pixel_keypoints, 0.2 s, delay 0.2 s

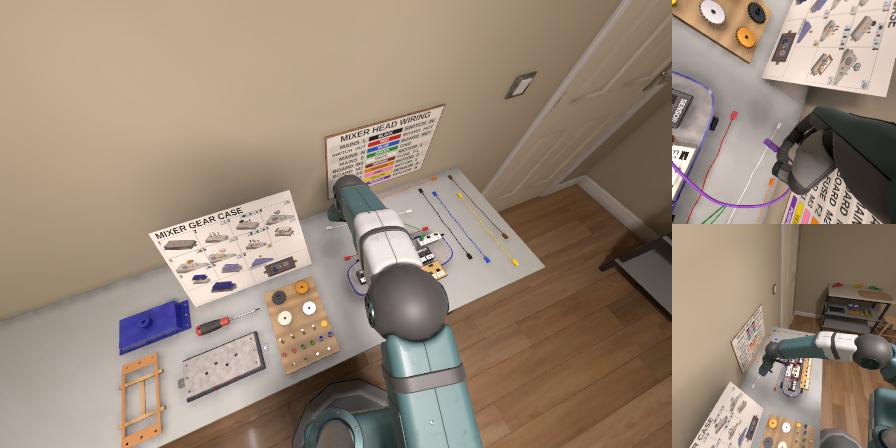R 52 -16 867, 55 18 81, -83 11 54, 0, tips 18 41 107, 19 51 108, 7 45 62. Base. Head 82 58. Camera 930, 0 -53 -85

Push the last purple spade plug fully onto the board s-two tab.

R503492475527493481520495481t505526477i507476477m500500499
